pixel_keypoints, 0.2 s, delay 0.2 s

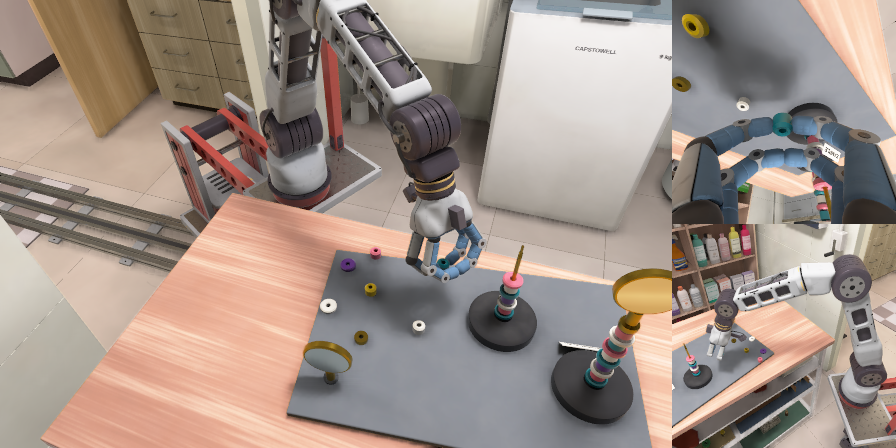R 188 79 818, 25 86 45, 86 -41 30, 15, tips 18 -16 131, 18 15 131, -18 6 127, -18 -6 127. Base. Camera 1607, -7 -70 -71

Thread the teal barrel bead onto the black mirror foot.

R636421386642536397652526393t500509495i500486493m500495497r500505497 B500500500
